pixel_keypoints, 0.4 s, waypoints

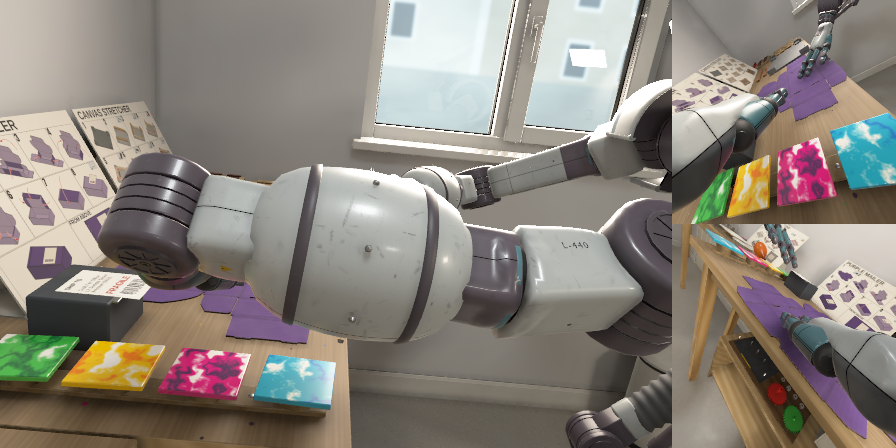R 2 147 1025, -25 96 14, -79 -12 -60, 39, tips 73 128 92, 37 179 117, 5 194 120. L -171 145 611, -12 90 41, 16 43 -89, 32, tips 73 -128 92, 37 -171 127, 6 -190 126. Base. Camera 1227, 10 -95 -28

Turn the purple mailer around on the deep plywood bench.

R543533486538615487519614491i501498502m503493508 L362603552360742546362697549t500500500i501494492m500500499 B501500500
